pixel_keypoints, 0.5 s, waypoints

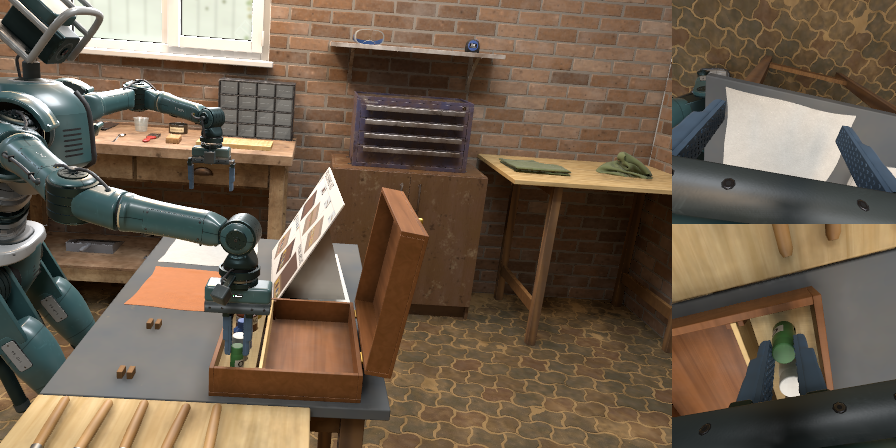R -174 217 1095, -7 96 27, -100 -6 -5, 20. L -384 -118 1908, -6 96 28, 100 5 4, 110. Base. Camera 1404, 7 -96 -28

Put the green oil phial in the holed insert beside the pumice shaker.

R403587500417682500385680500 L376384500 B500500500
